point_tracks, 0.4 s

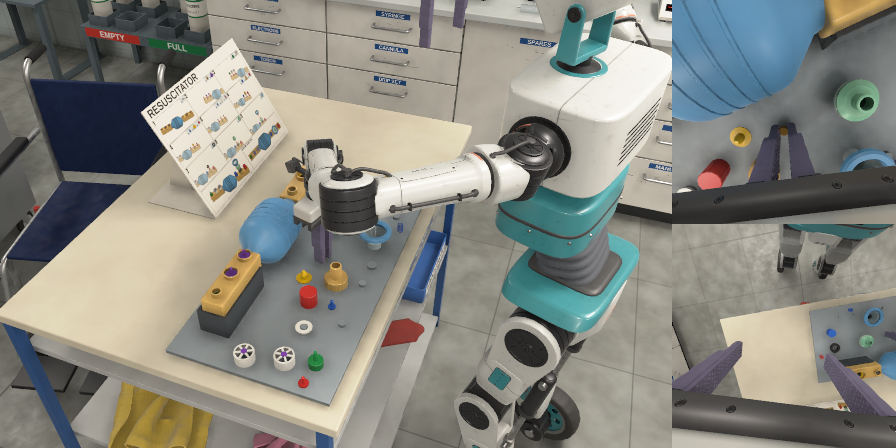R 241 -436 1464, 1 77 64, -64 49 -59, 128. L -28 66 1419, 1 77 64, 60 -52 62, 13. Base. Camera 984, -1 -77 -64
0: (446.6, -23.1, 1.387)
1: (458.5, 20.4, 1.507)
2: (422.9, 41.3, 1.420)
10: (320.8, 210.1, 1.343)
11: (326.6, 248.8, 1.429)
12: (317.5, 257.0, 1.409)
base: (0.000, 0.000, 0.000)

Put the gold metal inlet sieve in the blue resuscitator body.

0: (446.7, -23.2, 1.387)
1: (458.5, 20.4, 1.507)
2: (422.9, 41.2, 1.420)
10: (308.3, 193.4, 1.287)
11: (314.7, 235.0, 1.373)
12: (305.8, 242.6, 1.355)
